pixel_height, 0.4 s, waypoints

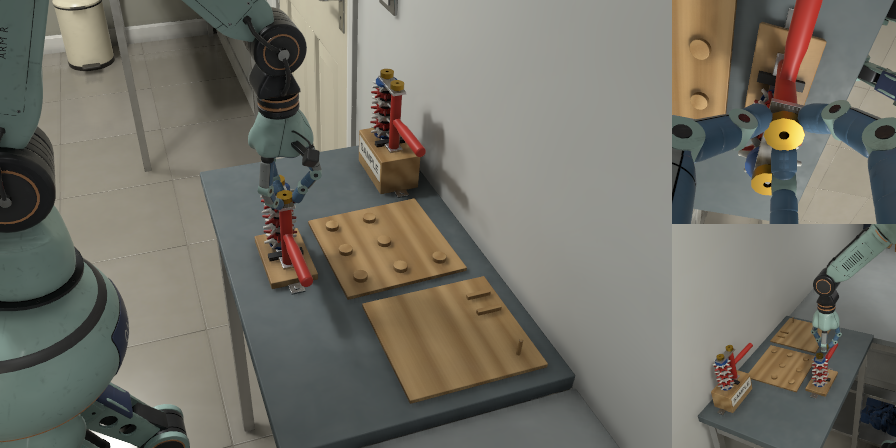R -82 615 877, 1 100 1, -100 1 -3, 21, tips 0 -17 146, 16 10 146, -16 9 146. Base. Camera 771, 0 61 79, 100 0 0

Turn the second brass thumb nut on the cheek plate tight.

R284193156501579500485t500507497i492494496m509494496 B500500500
